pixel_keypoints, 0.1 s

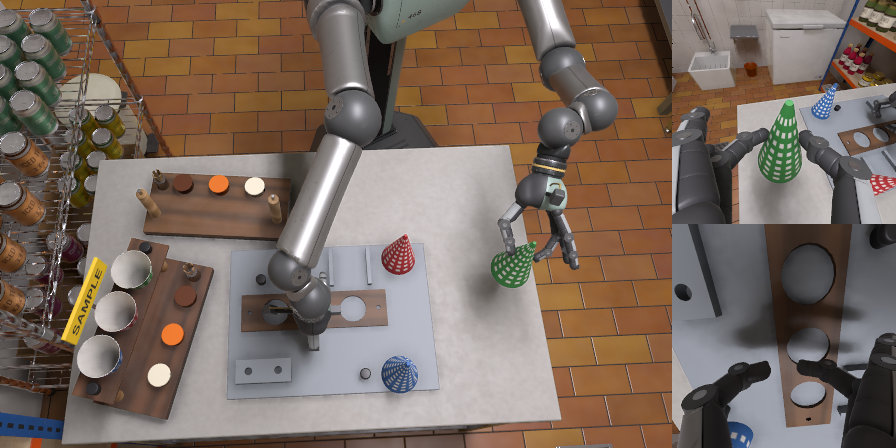R -48 215 1220, -1 35 94, -5 -94 35, 26, tips 0 -23 129, 23 100 131, 0 21 130, -23 102 130. L 359 51 1056, -21 96 18, -97 -23 8, 32, tips 0 25 145, 23 -87 141, 0 -24 146, -23 -87 140. Base. Camera 1255, 1 -39 -92

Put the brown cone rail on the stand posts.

R475628501477662500477627502t500500500i500502498m500501500r500502499 L704447500677535499696542501t500495498m500507498r500500500 B500500500
